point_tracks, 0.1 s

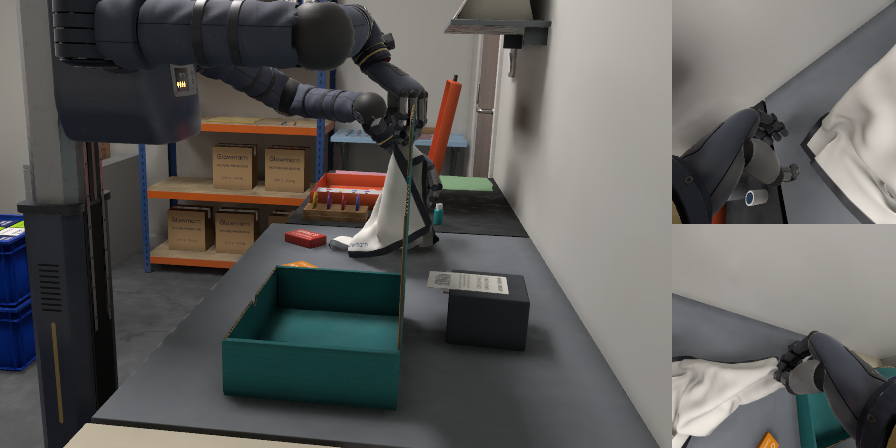R 124 -157 1184, -2 97 25, 85 15 -51, 0, tips 19 43 124, 20 57 124, 8 51 126, -13 50 121, -28 52 109. L 172 -51 1439, -2 97 24, -100 -3 4, 47, tips 15 -16 124, 21 -78 125, 4 -77 125, -12 -79 122, -27 -81 110. Base. Camera 386, 3 -97 -24
0: (406.5, 68.3, 1.154)
1: (398.3, 136.0, 1.189)
2: (408.2, 136.9, 1.179)
3: (0.019, 0.043, 0.124)
4: (0.020, 0.057, 0.124)
5: (0.008, 0.051, 0.126)
6: (-0.013, 0.050, 0.121)
7: (-0.028, 0.052, 0.109)
10: (416.0, 145.2, 1.410)
11: (397.8, 199.1, 1.440)
12: (428.4, 200.1, 1.437)
13: (0.015, -0.016, 0.124)
14: (0.021, -0.078, 0.125)
15: (0.004, -0.077, 0.125)
16: (-0.012, -0.079, 0.122)
17: (-0.027, -0.081, 0.110)
base: (0.000, 0.000, 0.000)

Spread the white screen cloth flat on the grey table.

0: (395.1, 76.7, 1.121)
1: (386.9, 146.1, 1.156)
2: (397.2, 147.0, 1.146)
3: (0.021, 0.080, 0.101)
4: (0.020, 0.039, 0.116)
5: (0.005, 0.038, 0.119)
7: (-0.028, 0.051, 0.109)
10: (415.9, 145.2, 1.409)
11: (397.6, 199.2, 1.440)
12: (428.4, 200.2, 1.437)
13: (0.015, -0.015, 0.124)
15: (0.004, -0.078, 0.125)
